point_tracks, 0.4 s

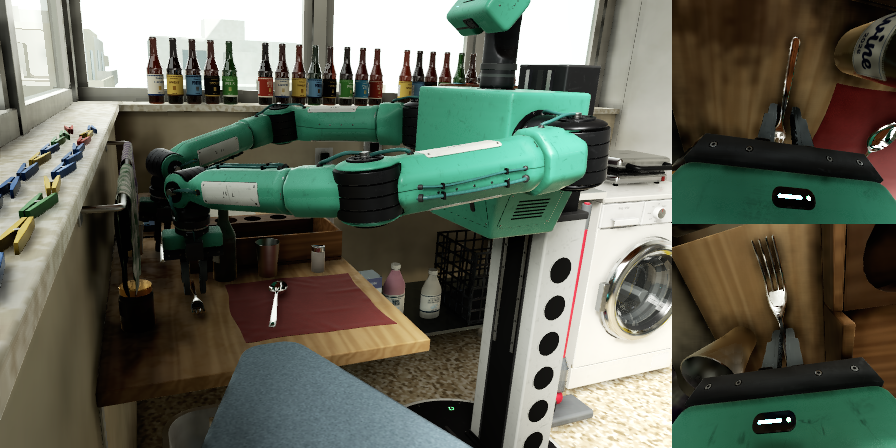R -438 55 1305, -14 95 29, 93 3 36, 7. L -284 127 1046, -5 94 34, 94 -7 33, 20. Camera 450, 3 -96 -28
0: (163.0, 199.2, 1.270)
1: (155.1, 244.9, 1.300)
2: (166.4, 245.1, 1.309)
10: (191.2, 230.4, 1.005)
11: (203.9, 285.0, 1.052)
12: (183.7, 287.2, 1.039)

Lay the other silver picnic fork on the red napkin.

0: (163.0, 199.2, 1.270)
1: (155.5, 244.9, 1.300)
2: (166.0, 245.1, 1.309)
10: (191.7, 234.0, 1.009)
11: (204.3, 288.3, 1.056)
12: (184.2, 290.5, 1.042)
